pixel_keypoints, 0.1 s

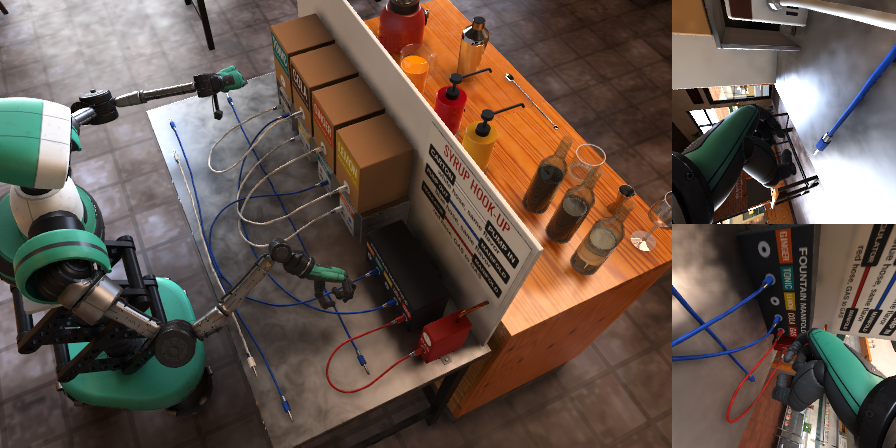R 12 211 1392, 29 94 19, 92 -33 22, 9, tips 17 29 106, 18 64 108, 7 43 75, -10 41 66, -22 39 60. L -374 -493 1931, -28 -18 94, -93 32 -21, 10, tips 18 -29 107, 18 -64 108, 6 -44 74, -10 -40 66, -21 -39 60. Base. Camera 2192, 0 -56 -83

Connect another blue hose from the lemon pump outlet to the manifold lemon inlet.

R490556501497625500511617501t500499500i500500500m500500500r500500500l500500500 L398294505389299504400296505t500500500i500500500m500500500r500500500l500500500 B500500500
